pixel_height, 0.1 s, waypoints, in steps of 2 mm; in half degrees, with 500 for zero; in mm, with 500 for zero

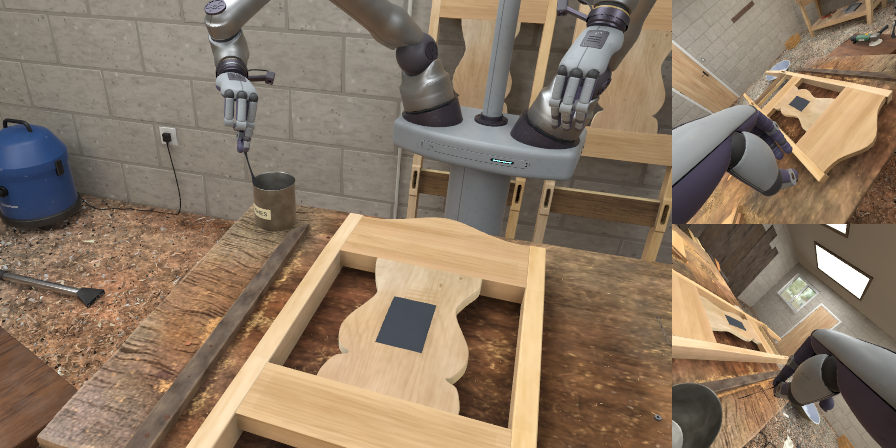R -180 412 995, -4 87 -50, 33 -46 -82, 0, tips 16 44 137, 23 54 138, 5 38 95, -11 28 71. L 399 322 907, 0 100 1, 60 -1 80, 24, tips 16 -31 137, 24 -71 138, 6 -72 138, -14 -73 134. Camera 1335, 0 51 86, 100 -1 0

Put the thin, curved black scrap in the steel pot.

R254131467502499503500t503519493i498481491m500498496r500500501 L564116507500500500501t500500500i500500500m500500500r500500500
